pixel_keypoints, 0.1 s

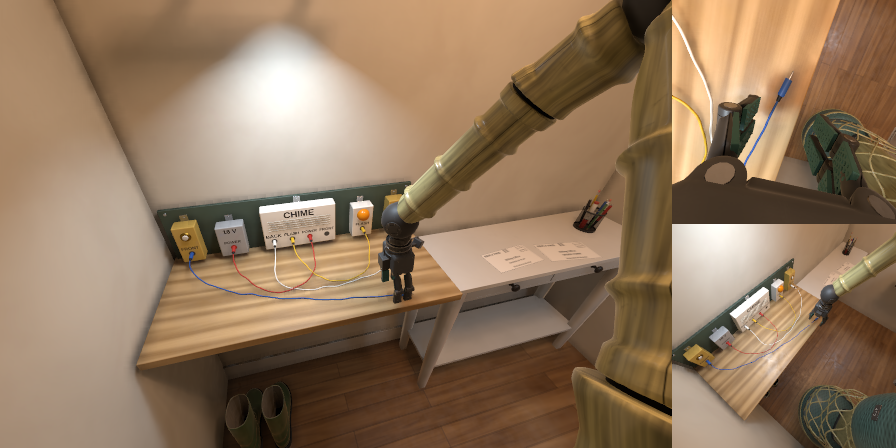R 171 177 756, 9 81 58, 25 55 -80, 70. Camera 638, 0 -82 -57

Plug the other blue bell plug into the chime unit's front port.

R560547519556583495562602537
